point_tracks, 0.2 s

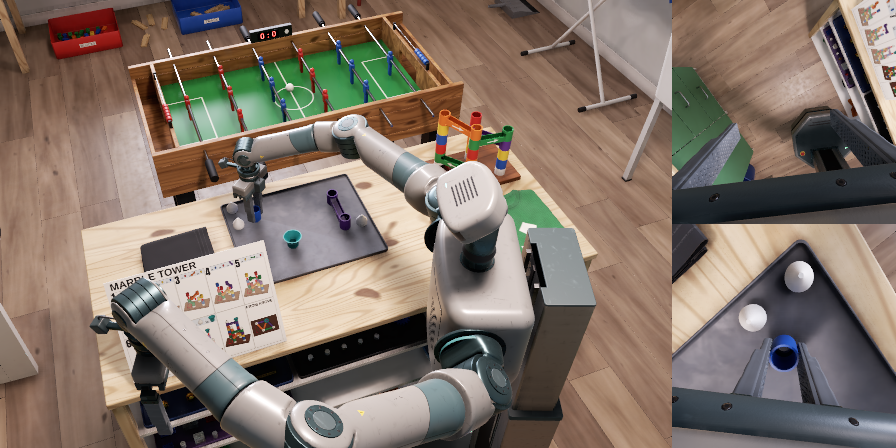R -260 -32 2229, 2 70 72, 47 -64 61, 34. L -297 308 1256, 2 70 72, 3 -72 70, 128. Base. Camera 1610, -2 -70 -72
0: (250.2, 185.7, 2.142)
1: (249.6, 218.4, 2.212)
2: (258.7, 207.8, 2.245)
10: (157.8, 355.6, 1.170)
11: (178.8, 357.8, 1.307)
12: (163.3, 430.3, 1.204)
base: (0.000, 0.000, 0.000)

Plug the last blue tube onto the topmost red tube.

0: (250.6, 174.3, 2.111)
1: (253.0, 204.5, 2.191)
2: (256.4, 200.6, 2.204)
10: (158.2, 355.7, 1.169)
11: (179.1, 357.9, 1.306)
12: (163.6, 430.5, 1.204)
